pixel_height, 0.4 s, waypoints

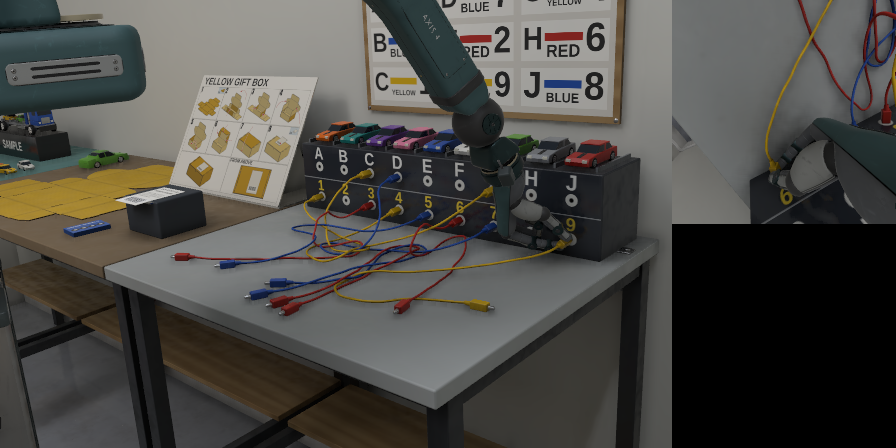R 327 371 1092, 86 49 -11, -40 79 46, 0, tips 15 37 124, 16 57 126, 7 45 62. Base. Camera 407, -2 28 96, 100 7 0

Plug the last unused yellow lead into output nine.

R563235037499498502500t503533483i507466481m500500500 B500500500
